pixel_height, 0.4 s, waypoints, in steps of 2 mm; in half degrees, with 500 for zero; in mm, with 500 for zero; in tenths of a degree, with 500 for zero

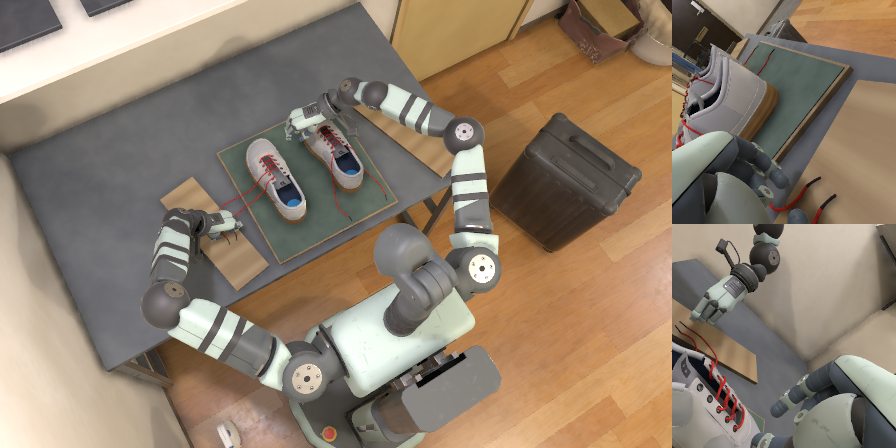R -21 1323 723, -28 95 -12, -92 -30 -23, 9, tips 13 24 105, 13 54 105, 5 37 62, -8 34 56. L -199 1454 502, -1 100 0, -88 -1 -48, 12, tips 14 -20 91, 15 -54 92, 6 -37 62, -8 -34 55. Base. Camera 2260, 6 94 35, 100 -6 0

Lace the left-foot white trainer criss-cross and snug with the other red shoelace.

R295137469500500500501t500499500i500500500m500500500r500500500 L228239384500516500496t501496500i500500499m500500501r500500500
